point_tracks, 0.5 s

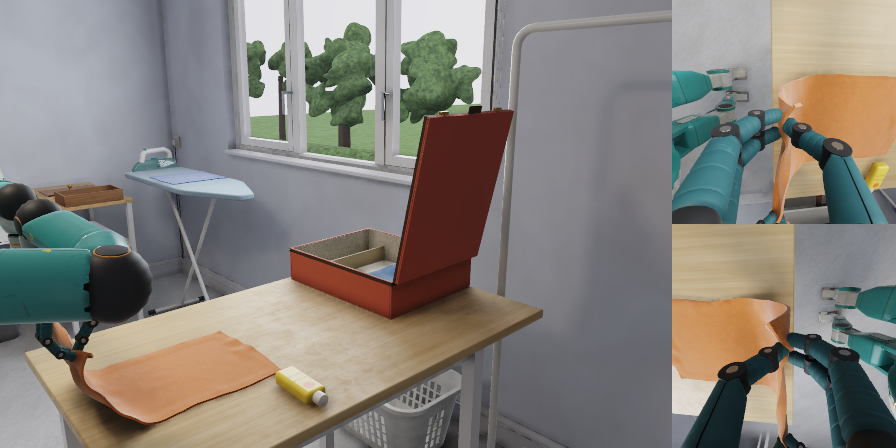R -455 216 971, 9 95 31, -74 27 -62, 0, tips 0 -3 145, 12 11 146, -12 11 146. L -576 180 1116, 9 94 32, 77 -27 58, 0, tips 0 6 146, 12 -10 146, -12 -10 146. Base. Camera 624, -1 -97 -25
0: (57.0, 284.4, 0.934)
1: (79.7, 344.9, 0.977)
2: (67.9, 349.6, 0.965)
3: (0.000, -0.003, 0.145)
4: (0.012, 0.011, 0.146)
5: (-0.012, 0.011, 0.146)
10: (31.4, 257.8, 1.078)
11: (52.3, 311.4, 1.122)
12: (41.6, 315.0, 1.110)
13: (0.000, 0.006, 0.146)
14: (0.012, -0.010, 0.146)
15: (-0.012, -0.010, 0.146)
base: (0.000, 0.000, 0.000)

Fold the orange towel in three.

0: (62.5, 285.2, 0.940)
1: (84.4, 345.4, 0.983)
2: (72.8, 350.1, 0.971)
3: (0.000, 0.023, 0.127)
4: (0.012, -0.010, 0.136)
5: (-0.012, -0.009, 0.136)
10: (36.1, 258.9, 1.085)
11: (56.6, 312.2, 1.129)
12: (46.0, 315.7, 1.117)
13: (0.000, -0.023, 0.127)
14: (0.012, 0.013, 0.135)
15: (-0.012, 0.011, 0.136)
